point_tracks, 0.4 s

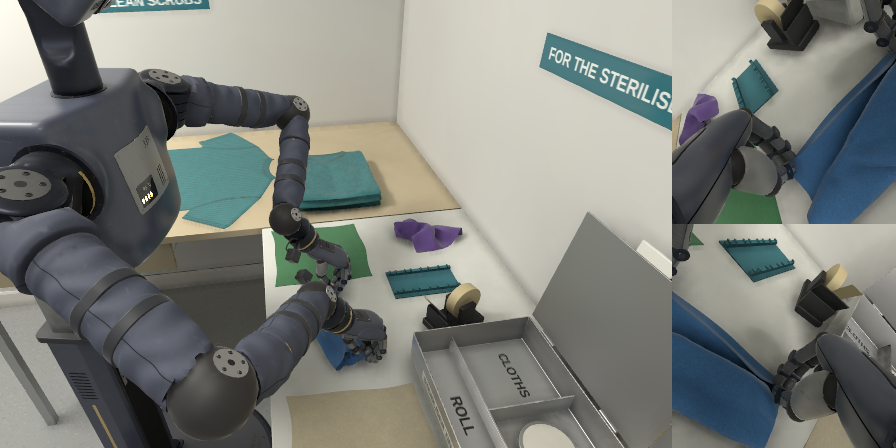R 53 262 929, 1 83 56, 89 -26 36, 0, tips 15 41 122, 21 54 125, 4 55 124, -13 51 122, -27 54 109. L -6 156 1090, 1 83 56, -100 3 -3, 0, tips 15 -41 123, 21 -54 125, 4 -53 125, -13 -50 122, -27 -52 109. Base. Camera 1611, -1 -83 -56
0: (361.8, 307.0, 0.862)
1: (356.2, 350.2, 0.926)
2: (364.6, 346.8, 0.933)
3: (0.015, 0.041, 0.122)
4: (0.021, 0.054, 0.125)
5: (0.004, 0.055, 0.124)
6: (-0.013, 0.051, 0.122)
7: (-0.027, 0.054, 0.109)
10: (332.1, 247.5, 1.023)
11: (328.6, 286.8, 1.089)
12: (336.7, 286.6, 1.090)
13: (0.015, -0.041, 0.123)
14: (0.021, -0.054, 0.125)
15: (0.004, -0.053, 0.125)
16: (-0.013, -0.050, 0.122)
17: (-0.027, -0.052, 0.109)
base: (0.000, 0.000, 0.000)

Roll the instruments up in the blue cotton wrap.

0: (366.1, 307.7, 0.861)
1: (360.1, 350.7, 0.925)
2: (368.7, 347.7, 0.931)
3: (0.016, 0.043, 0.121)
4: (0.021, 0.053, 0.124)
5: (0.004, 0.056, 0.125)
10: (341.3, 247.6, 1.023)
11: (337.2, 286.7, 1.090)
12: (345.4, 286.7, 1.090)
13: (0.016, -0.045, 0.121)
14: (0.021, -0.051, 0.124)
15: (0.004, -0.053, 0.124)
